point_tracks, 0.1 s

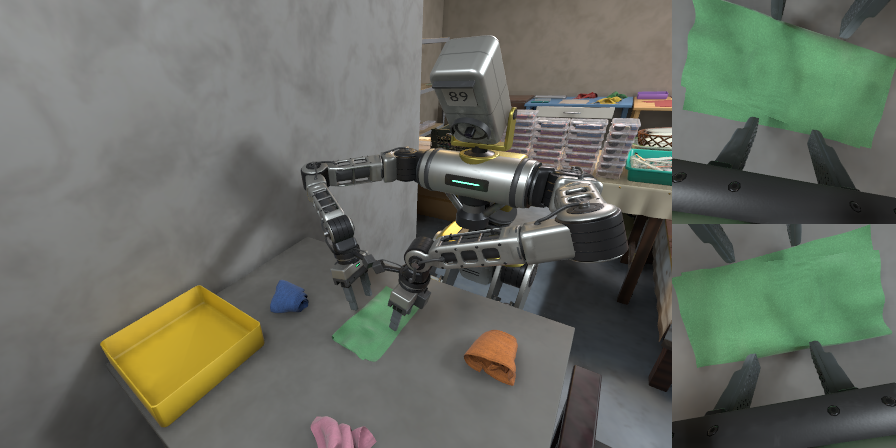R 68 203 892, 28 91 30, -62 41 -67, 58. L 163 233 820, -10 81 58, 62 -41 67, 57. Base. Camera 637, -8 -89 -45
0: (348.3, 258.5, 0.856)
1: (367.8, 289.5, 0.918)
2: (351.6, 305.5, 0.865)
10: (411.0, 282.4, 0.750)
11: (407.1, 306.9, 0.846)
12: (392.1, 325.5, 0.794)
base: (0.000, 0.000, 0.000)

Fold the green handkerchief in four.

0: (351.6, 264.6, 0.858)
1: (369.7, 295.0, 0.922)
2: (353.8, 311.2, 0.870)
10: (407.7, 286.4, 0.761)
11: (405.2, 310.7, 0.856)
12: (390.3, 329.3, 0.804)
